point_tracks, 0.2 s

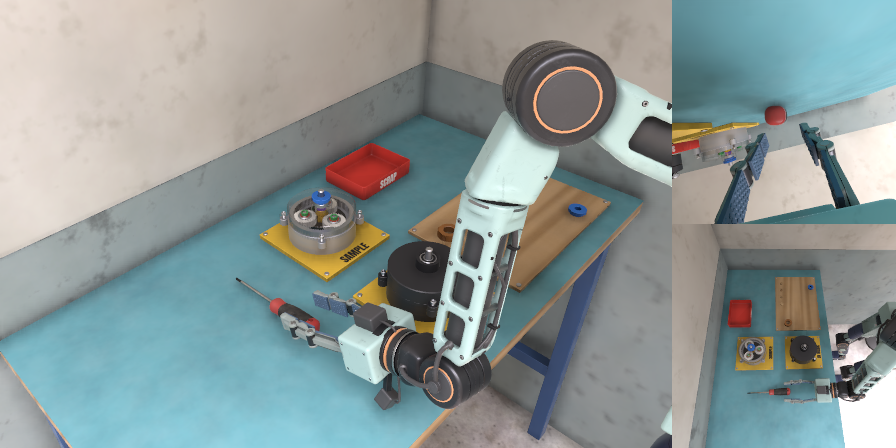R -43 139 924, -67 -16 72, -71 43 -56, 56. Base. Camera 1583, -1 -80 -60
0: (361.9, 334.2, 0.837)
1: (325.3, 299.1, 0.945)
2: (289.6, 324.3, 0.903)
base: (0.000, 0.000, 0.000)

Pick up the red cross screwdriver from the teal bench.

0: (360.8, 336.7, 0.850)
1: (323.9, 302.1, 0.957)
2: (289.1, 327.4, 0.914)
